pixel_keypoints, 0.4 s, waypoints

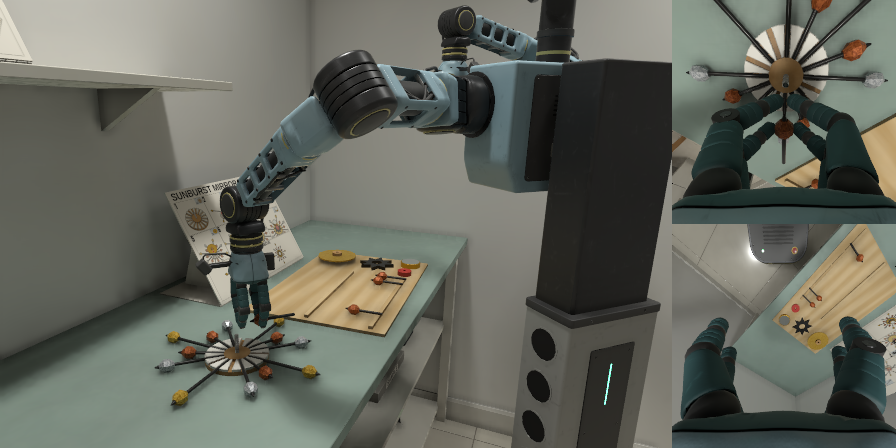R 283 -262 1167, -1 97 24, -93 8 -35, 112, tips 19 -66 131, 19 66 131, -19 66 131, -19 -66 131. L -160 178 887, 1 98 21, -38 -19 90, 3, tips 19 11 129, 19 -8 128, -19 -17 131, -19 17 131. Base. Camera 464, 1 -97 -24

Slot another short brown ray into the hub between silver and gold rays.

R616265500i500500500m500500500r500500500 L343576403346671406351677413t500493497i500511494m500519492r500480492 B500500500
